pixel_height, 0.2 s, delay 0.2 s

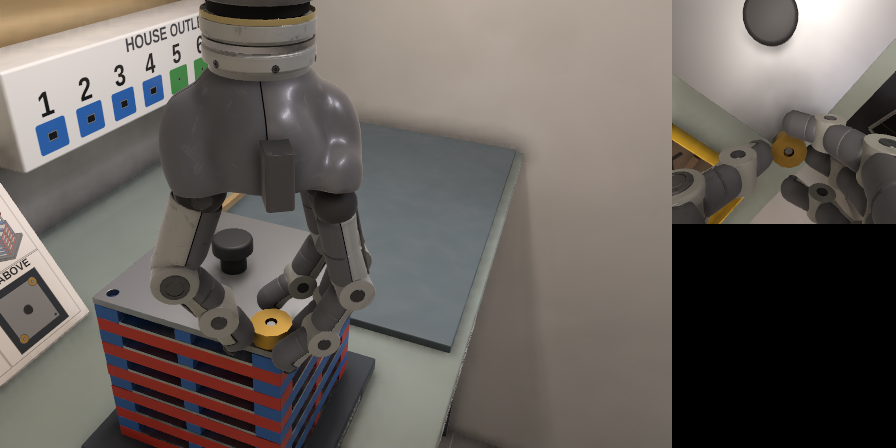R -37 262 311, 0 100 0, 97 0 25, 25, tips 0 -21 176, 30 7 174, 0 27 180, -30 9 174. Base. Camera 462, 2 51 86, 100 -4 0

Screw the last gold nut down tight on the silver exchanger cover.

R267316200500500500522t500484500i500521503m500507499r500520504
